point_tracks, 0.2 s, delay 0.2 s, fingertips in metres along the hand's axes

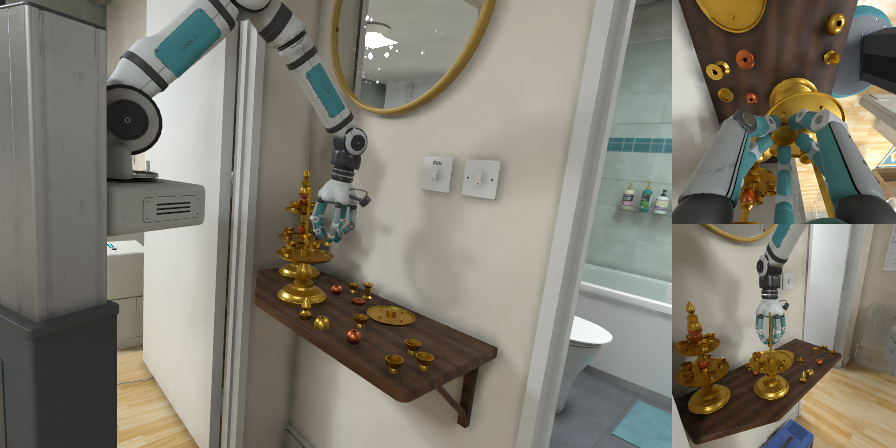R -18 30 1056, -22 96 18, -96 -25 16, 27, tips 0 -21 147, 20 -7 146, 13 17 147, -13 18 147, -20 -6 147. Base. Camera 384, 9 -98 -16
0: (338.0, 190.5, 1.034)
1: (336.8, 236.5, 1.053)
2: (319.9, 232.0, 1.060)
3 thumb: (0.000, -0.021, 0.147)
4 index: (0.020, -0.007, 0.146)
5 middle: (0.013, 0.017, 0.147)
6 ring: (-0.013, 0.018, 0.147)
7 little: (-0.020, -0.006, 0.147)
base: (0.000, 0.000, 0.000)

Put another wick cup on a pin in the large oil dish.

0: (336.5, 192.6, 1.037)
1: (332.1, 237.7, 1.057)
2: (320.7, 234.6, 1.062)
3 thumb: (0.000, -0.011, 0.142)
4 index: (0.009, -0.001, 0.140)
5 middle: (0.004, 0.007, 0.140)
6 ring: (-0.005, 0.006, 0.140)
7 little: (-0.007, -0.004, 0.141)
